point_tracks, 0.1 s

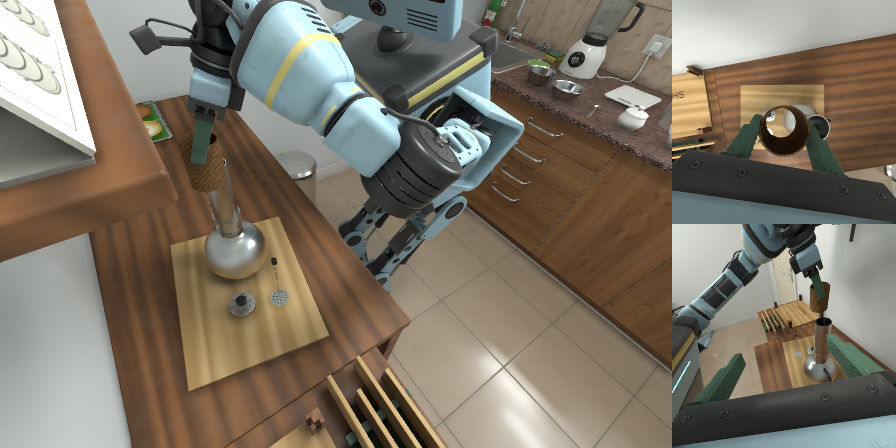R -173 -362 681, 25 90 -35, -95 14 -29, 110. L -214 -125 508, -39 73 56, -20 -66 73, 58. Base. Camera 713, 5 -66 -75
0: (245.5, 14.9, 0.723)
1: (284.1, 53.2, 0.700)
2: (221.8, 52.6, 0.662)
10: (213.7, 68.0, 0.441)
11: (202.7, 132.8, 0.536)
12: (197.4, 156.3, 0.480)
base: (0.000, 0.000, 0.000)

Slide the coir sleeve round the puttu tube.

0: (245.4, 15.1, 0.724)
1: (284.0, 53.3, 0.700)
2: (221.7, 52.8, 0.663)
10: (212.8, 48.3, 0.462)
11: (203.1, 115.3, 0.554)
12: (195.5, 132.2, 0.504)
